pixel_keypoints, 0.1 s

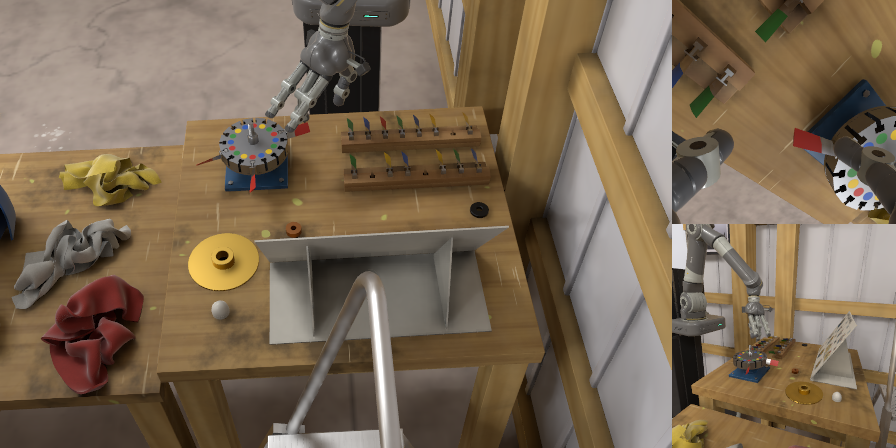R -30 -261 1615, -13 72 68, -70 42 -58, 82, tips 0 -54 176, 30 125 157, 0 52 178, -30 125 157. Base. Camera 1217, -3 -63 -77

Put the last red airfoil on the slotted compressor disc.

R516239508521298510499330499t500500500i500501500m500500500r500500500 B500500500
